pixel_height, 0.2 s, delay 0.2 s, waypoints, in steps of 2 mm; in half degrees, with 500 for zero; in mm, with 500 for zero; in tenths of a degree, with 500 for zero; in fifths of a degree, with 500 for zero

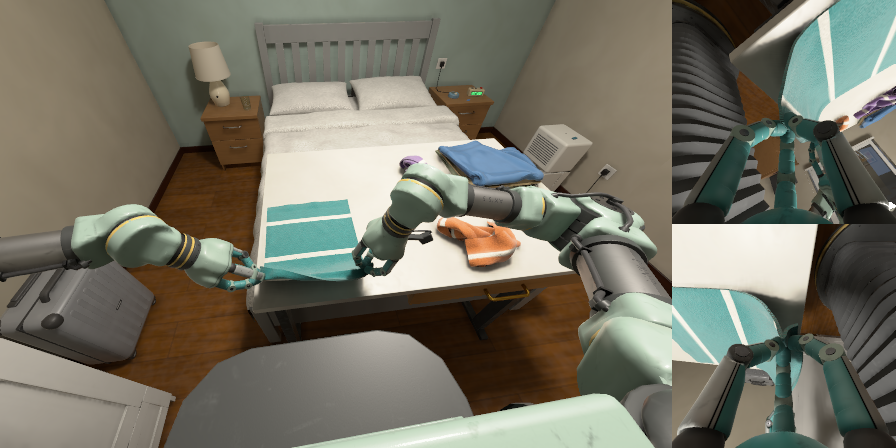R 70 488 316, -28 96 7, -35 -4 -93, 0, tips 0 -6 146, 9 8 147, -5 2 146. L -177 489 281, 54 82 17, -14 -11 98, 0, tips 0 6 147, -3 -6 142, -9 0 147. Base. Head -8 48. Camera 1431, 0 74 67, 100 0 0

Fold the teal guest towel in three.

R361251467492501499537t500527480i466478469m532483470 L257263466492500502540t500470478i477520475m536516468 B500500500 E500500
